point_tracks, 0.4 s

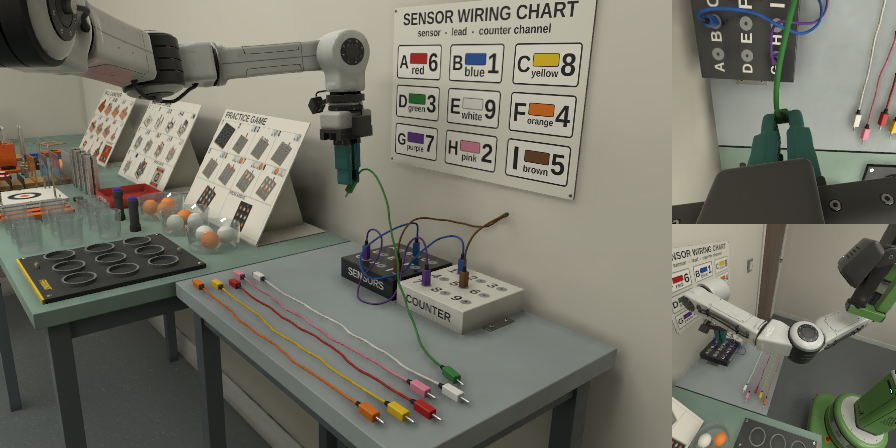R 23 -87 1093, 4 97 24, -64 21 -74, 11. Base. Camera 418, 0 -96 -28
0: (344.9, 110.8, 1.064)
1: (352.5, 174.9, 1.104)
2: (342.1, 177.5, 1.082)
base: (0.000, 0.000, 0.000)

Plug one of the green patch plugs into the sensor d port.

0: (356.0, 110.1, 1.065)
1: (366.4, 174.7, 1.095)
2: (360.1, 176.4, 1.080)
